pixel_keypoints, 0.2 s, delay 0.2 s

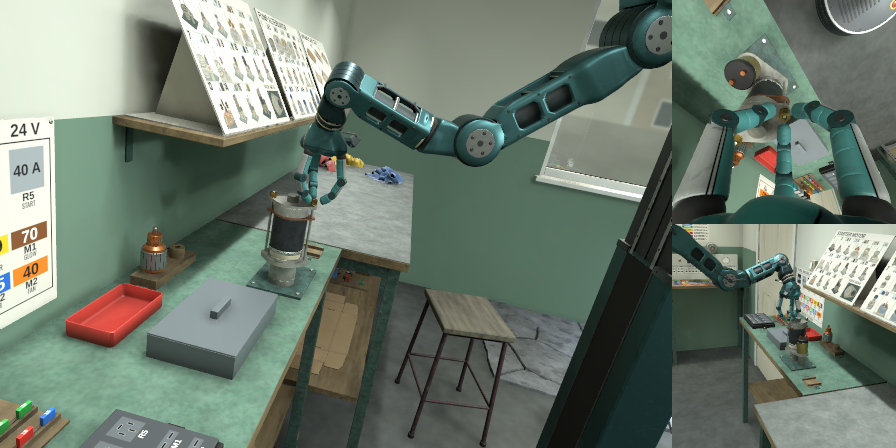R -44 -60 945, -18 94 30, 27 34 -90, 23, tips 0 -20 153, 17 10 152, -18 10 153. Base. Camera 462, 18 -94 -31

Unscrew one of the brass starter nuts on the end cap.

R487374502483456504472461499t500500500i501500501m499500500
